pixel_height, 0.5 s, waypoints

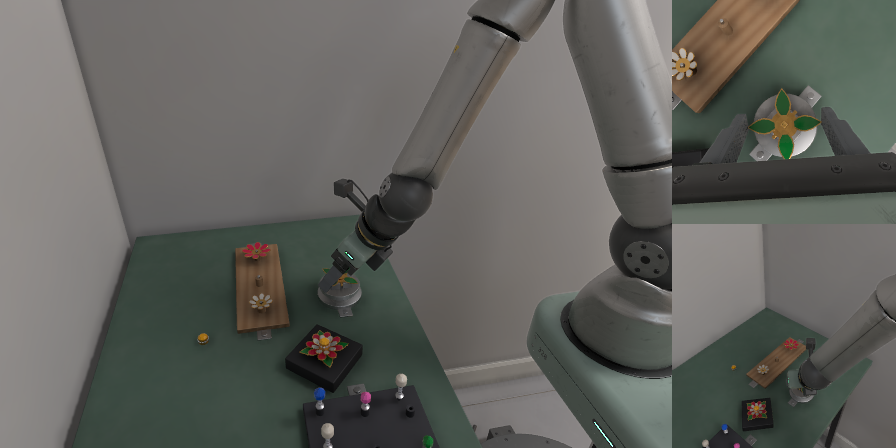R 7 511 662, -43 86 29, 56 0 83, 77. Camera 566, 0 53 85, 100 0 0

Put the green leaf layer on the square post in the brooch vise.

R338271054500500500515
